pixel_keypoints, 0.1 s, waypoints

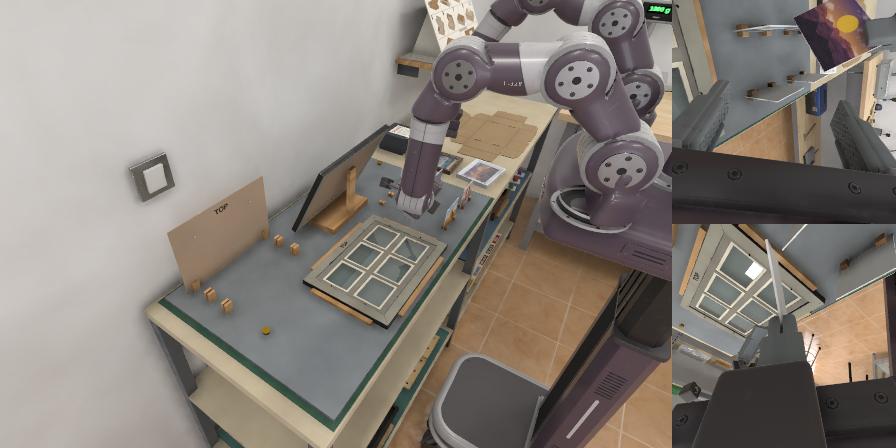R 269 -182 1116, -21 95 24, 92 12 37, 1. L 237 -67 1039, 32 -5 94, 55 -81 -23, 92. Base. Camera 758, 0 -79 -62

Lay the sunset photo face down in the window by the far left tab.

R606344491593408492598409485 L582460505600435505575487505 B500499500
